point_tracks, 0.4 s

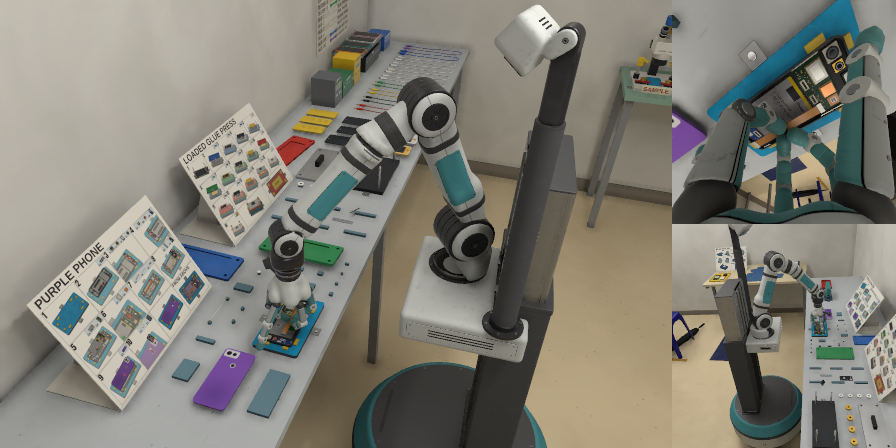R -109 237 1414, 0 82 57, 94 19 -27, 6, tips 0 -10 132, 104 -33 137, 7 9 132, -7 9 132, -104 -33 137. Base. Camera 1033, 1 -82 -57
0: (287.8, 282.9, 1.345)
1: (285.2, 319.3, 1.418)
2: (295.0, 321.7, 1.411)
3: (0.000, -0.010, 0.132)
4: (0.104, -0.033, 0.137)
5: (0.007, 0.009, 0.132)
6: (-0.007, 0.009, 0.132)
7: (-0.104, -0.033, 0.137)
base: (0.000, 0.000, 0.000)

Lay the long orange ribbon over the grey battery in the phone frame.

0: (287.7, 284.3, 1.347)
1: (285.2, 320.8, 1.419)
2: (294.2, 323.1, 1.412)
3: (0.000, -0.009, 0.131)
4: (0.107, -0.035, 0.134)
6: (-0.006, 0.009, 0.131)
7: (-0.103, -0.033, 0.137)
